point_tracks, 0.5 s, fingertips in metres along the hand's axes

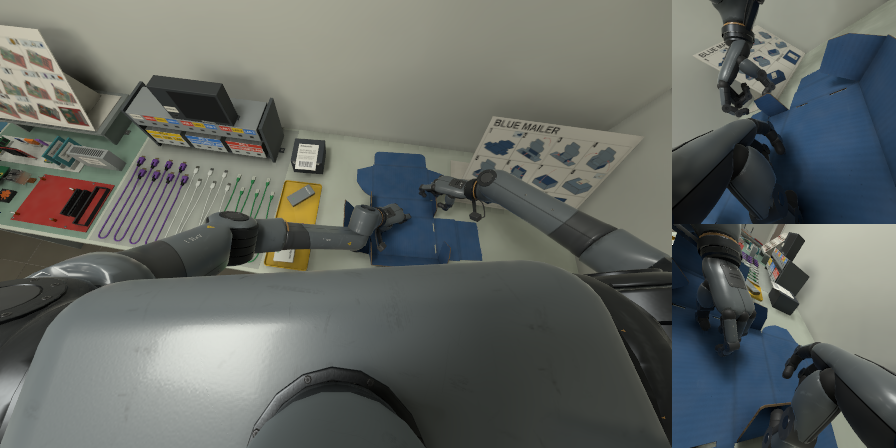R 338 -85 791, -9 31 95, -76 -64 14, 27, tips 20 17 107, 27 77 109, 6 44 75, -13 40 67. L 202 4 815, 13 30 95, -86 51 -4, 31, tips 18 -13 108, 27 -77 109, 6 -44 75, -13 -40 66. Base. Head -3 69. Camera 1568, 0 -37 -93
0: (450.2, 182.4, 0.678)
1: (436.3, 203.0, 0.788)
2: (425.3, 194.7, 0.795)
3 thumb: (0.020, 0.017, 0.107)
4 index: (0.027, 0.077, 0.109)
5 middle: (0.006, 0.044, 0.075)
6 ring: (-0.013, 0.040, 0.067)
10: (394.6, 212.7, 0.702)
11: (384.7, 227.6, 0.814)
12: (396.5, 220.4, 0.817)
13 thumb: (0.018, -0.013, 0.108)
14 index: (0.027, -0.077, 0.109)
15 middle: (0.006, -0.044, 0.075)
16 ring: (-0.013, -0.040, 0.066)
base: (0.000, 0.000, 0.000)
head: (-0.051, 1.199)

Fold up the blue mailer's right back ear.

0: (438.7, 184.3, 0.695)
1: (426.7, 204.4, 0.805)
2: (415.7, 196.0, 0.812)
3 thumb: (0.017, 0.014, 0.107)
4 index: (0.026, 0.077, 0.108)
5 middle: (0.006, 0.044, 0.074)
10: (392.1, 214.9, 0.713)
11: (382.8, 229.2, 0.827)
12: (395.8, 221.1, 0.828)
13 thumb: (0.021, -0.005, 0.107)
14 index: (0.027, -0.077, 0.108)
